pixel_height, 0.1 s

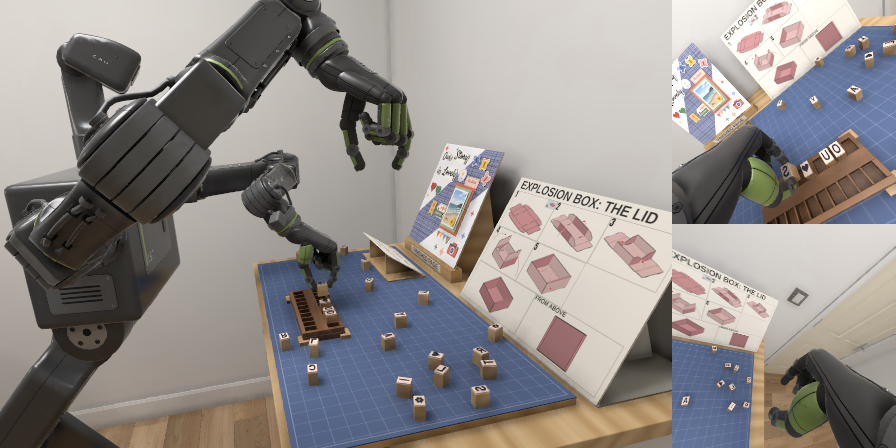R 51 80 621, -1 100 0, 96 1 -27, 21, tips 15 22 124, 16 72 125, 6 44 74, -10 40 66, -22 39 60. L -54 371 922, 0 100 0, -98 0 -21, 9, tips 15 -29 124, 15 -63 125, 6 -44 66, -10 -41 58, -21 -41 53. Base. Camera 456, -2 26 97, 100 7 0

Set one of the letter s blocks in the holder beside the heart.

R377159376500500500499t500500500i500500500m500500500r500500500l500500500 L321282085500500500491t500497499i500503499m500500502r499500502l500501502
